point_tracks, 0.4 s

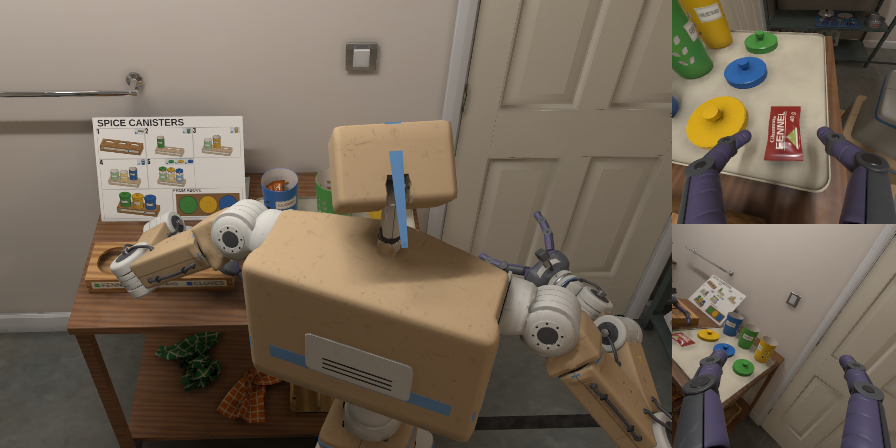R 377 29 1526, -46 -57 68, 79 -61 2, 126, tips 0 -74 146, 0 74 147. L -185 127 1836, 74 34 58, 23 68 -69, 76, tips 0 47 146, 0 -46 147. Base. Camera 1457, 1 -72 -70
0: (548.3, 271.2, 1.445)
1: (484.4, 257.3, 1.525)
2: (538.2, 215.9, 1.528)
3: (0.000, -0.074, 0.146)
4: (0.000, 0.074, 0.147)
10: (224.4, 257.9, 1.766)
11: (266.2, 286.3, 1.803)
12: (260.1, 258.9, 1.870)
13: (0.000, 0.047, 0.146)
14: (0.000, -0.046, 0.147)
base: (0.000, 0.000, 0.000)

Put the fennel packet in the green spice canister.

0: (548.8, 271.4, 1.445)
1: (484.8, 257.4, 1.525)
2: (538.7, 216.0, 1.528)
10: (227.9, 262.8, 1.782)
11: (269.2, 290.9, 1.818)
12: (263.0, 263.5, 1.885)
14: (0.000, -0.047, 0.147)
